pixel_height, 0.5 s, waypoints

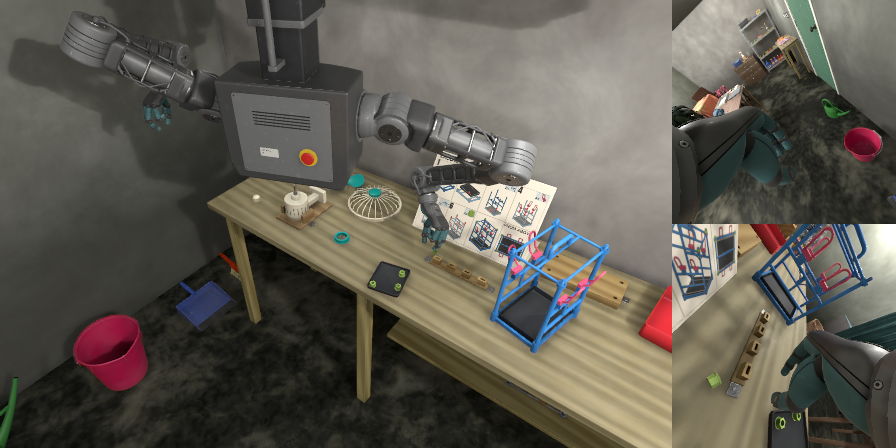R 284 981 1094, -28 94 -20, 59 0 -81, 17, tips 15 25 124, 15 69 125, 6 44 74, -10 40 66. L -585 625 1309, -1 100 0, 57 1 83, 26, tips 15 -26 124, 24 -68 126, 6 -67 125, -10 -40 66. Base. Camera 1078, -2 63 78, 100 3 0

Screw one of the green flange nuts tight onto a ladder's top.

R430239082487434509501t500499500i500500500m500500500r500500500 L161123453500500500501t500501500i500499500m500499500r500500500 B500500500
